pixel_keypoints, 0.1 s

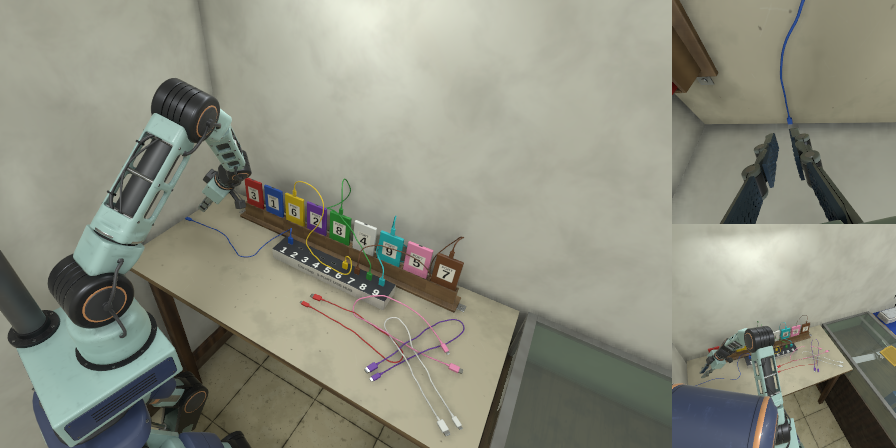R -421 -67 1273, -55 33 77, -39 71 -59, 20. Base. Camera 865, 3 -78 -62

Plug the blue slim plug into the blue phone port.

R378447521368463517360473515 B500500500
